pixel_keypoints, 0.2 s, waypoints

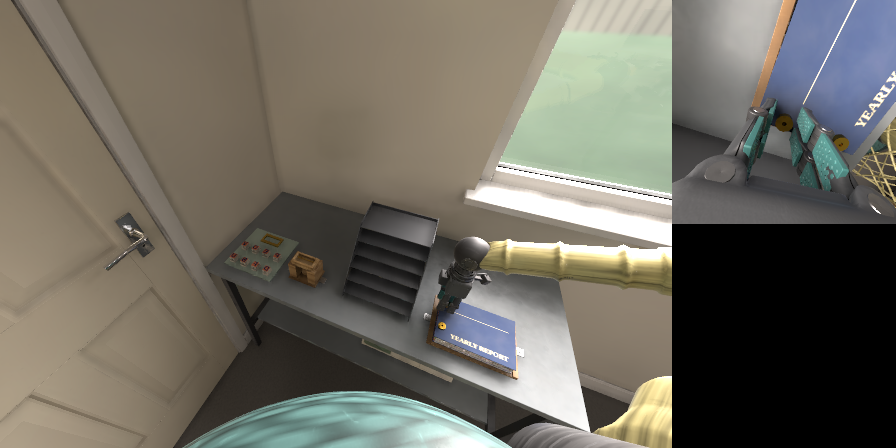R 348 245 821, 0 73 68, -33 64 -69, 30. Base. Head -11 43. Camera 799, 0 -73 -68

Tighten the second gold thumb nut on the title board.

R621581499609607496608623503 B501500500
